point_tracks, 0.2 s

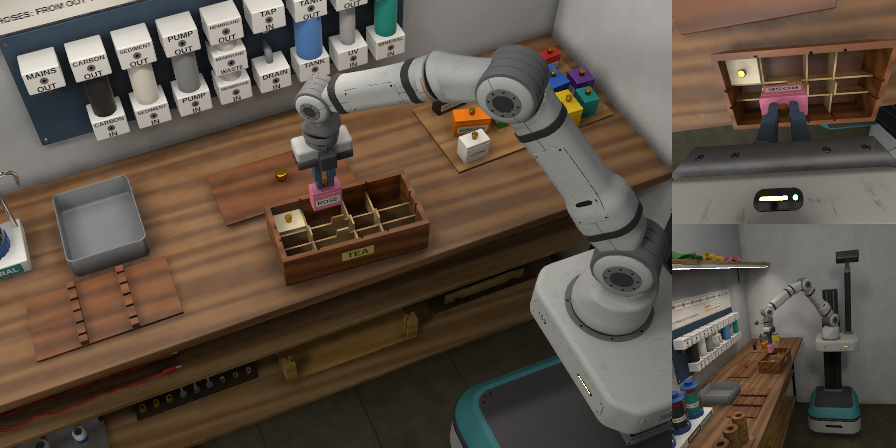R -23 -87 1699, 4 62 78, 95 -27 17, 14. Base. Camera 1463, -3 -62 -78
0: (320.5, 137.8, 1.605)
1: (315.7, 182.0, 1.696)
2: (331.5, 177.6, 1.701)
base: (0.000, 0.000, 0.000)

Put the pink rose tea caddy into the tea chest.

0: (296.3, 151.1, 1.590)
1: (294.3, 194.5, 1.681)
2: (307.1, 191.1, 1.686)
